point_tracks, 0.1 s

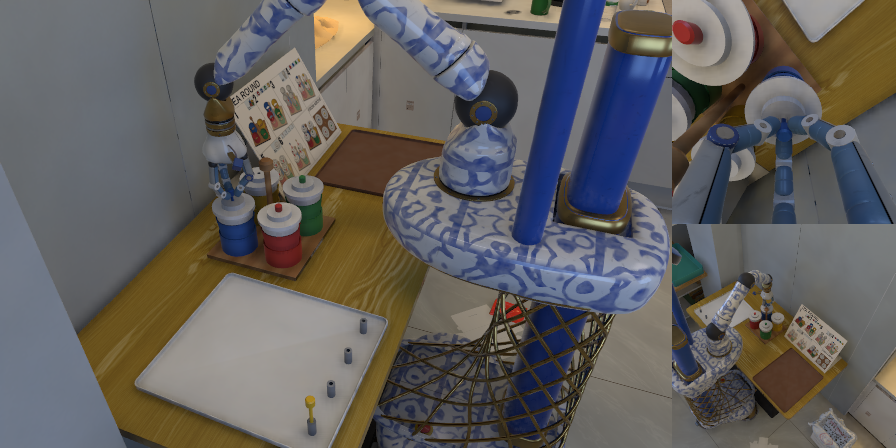R -232 -74 1205, 1 79 61, -100 -2 5, 10, tips 0 -13 146, 11 7 147, -12 7 146. Base. Camera 1558, -1 -80 -60
0: (222.4, 141.7, 1.132)
1: (236.7, 189.8, 1.204)
2: (223.2, 189.6, 1.206)
3: (0.000, -0.013, 0.146)
4: (0.011, 0.007, 0.147)
5: (-0.012, 0.007, 0.146)
base: (0.000, 0.000, 0.000)

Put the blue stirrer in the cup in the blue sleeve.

0: (223.7, 147.2, 1.141)
1: (235.4, 194.6, 1.213)
2: (226.5, 194.4, 1.214)
3: (0.000, -0.001, 0.140)
4: (-0.005, -0.002, 0.137)
5: (0.004, -0.002, 0.137)
